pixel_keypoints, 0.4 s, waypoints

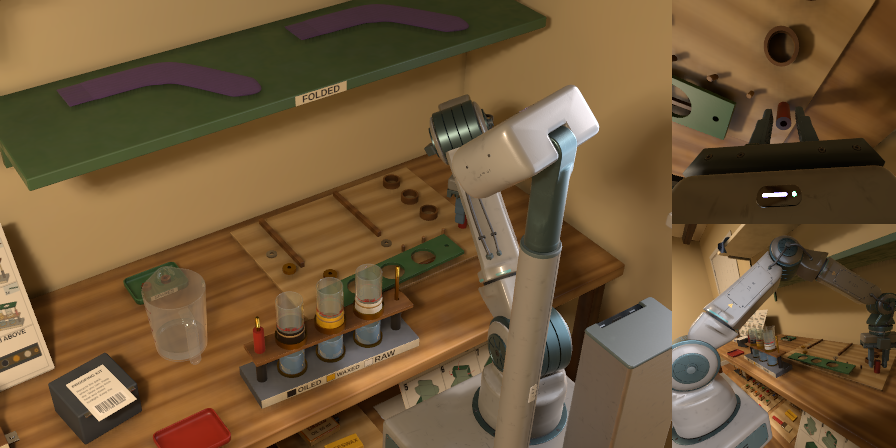R 287 -25 2165, 1 80 60, 44 -54 71, 32. Base. Camera 1328, -1 -80 -60

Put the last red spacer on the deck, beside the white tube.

R629416500622489503628476497 B500500500
